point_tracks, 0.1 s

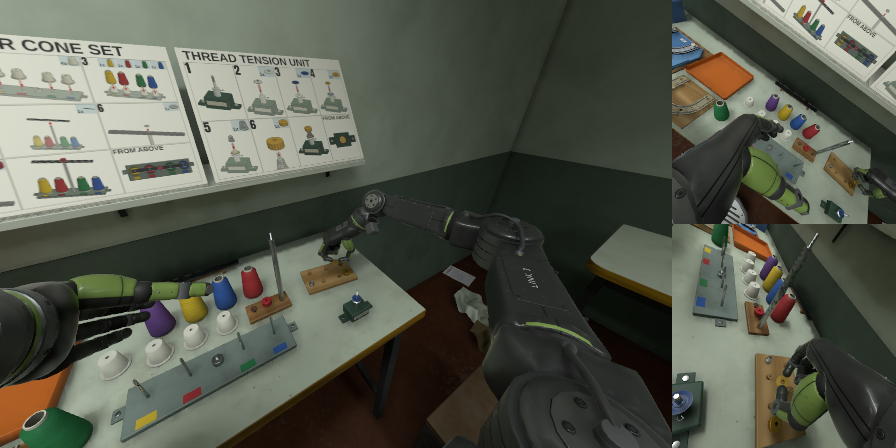R -3 118 684, -5 89 45, -100 -8 4, 6, tips 18 31 106, 18 60 108, 6 44 68, -10 41 61, -21 40 55. L -206 86 279, 43 15 89, 90 -18 -40, 96, tips 15 12 123, 21 -106 124, 4 -106 125, -13 -107 122, -28 -104 102. Base. Camera 1320, 0 -86 -50
0: (336.3, 226.7, 0.631)
1: (338.4, 261.9, 0.684)
2: (329.9, 261.2, 0.685)
3: (0.018, 0.031, 0.106)
4: (0.018, 0.060, 0.108)
5: (0.006, 0.044, 0.068)
6: (-0.010, 0.041, 0.061)
7: (-0.021, 0.040, 0.055)
10: (-0.9, 310.8, 0.172)
11: (199.8, 288.8, 0.256)
12: (143.2, 294.3, 0.302)
13: (0.015, 0.012, 0.123)
14: (0.021, -0.106, 0.124)
15: (0.004, -0.106, 0.125)
16: (-0.013, -0.107, 0.122)
17: (-0.028, -0.104, 0.102)
base: (0.000, 0.000, 0.000)

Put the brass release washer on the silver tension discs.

0: (344.5, 229.0, 0.589)
1: (345.6, 266.4, 0.641)
2: (337.5, 265.8, 0.642)
3: (0.018, 0.032, 0.105)
4: (0.018, 0.057, 0.107)
7: (-0.021, 0.040, 0.056)
10: (-0.5, 310.9, 0.172)
11: (199.6, 288.8, 0.256)
12: (143.0, 294.3, 0.302)
